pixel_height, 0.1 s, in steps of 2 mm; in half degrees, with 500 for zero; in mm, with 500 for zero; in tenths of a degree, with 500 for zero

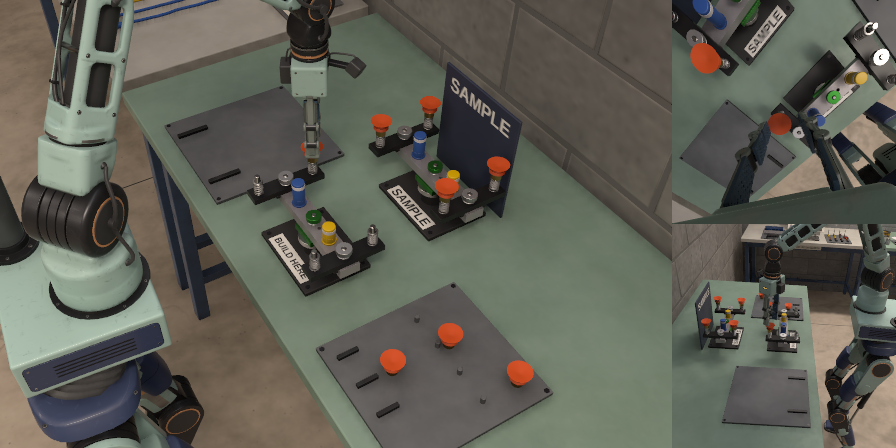R -46 898 1099, 0 100 0, -2 0 -100, 51. Base. Camera 1935, 0 72 70, 100 0 0

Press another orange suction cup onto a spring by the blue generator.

R319147522500500500502
